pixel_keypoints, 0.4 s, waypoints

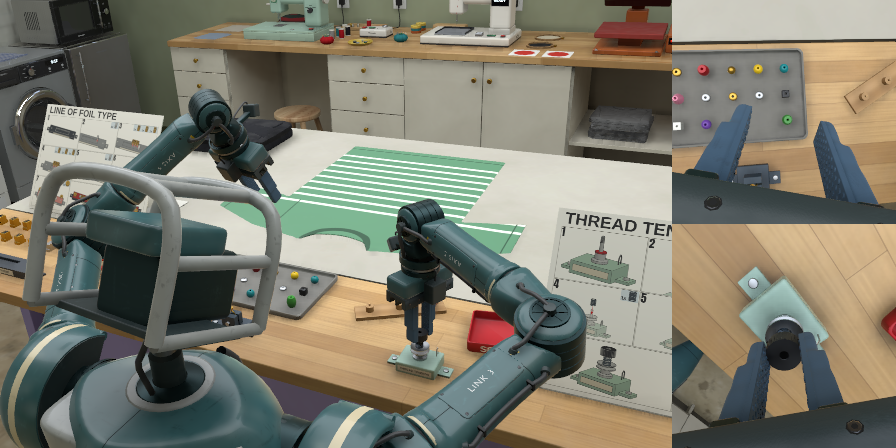R 144 183 1193, 4 90 43, 79 -30 54, 24. L -138 -62 1323, 37 62 69, 75 25 -62, 50. Base. Camera 764, -6 -90 -43

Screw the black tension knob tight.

R583567500576658512587659488 L398385500 B500500500
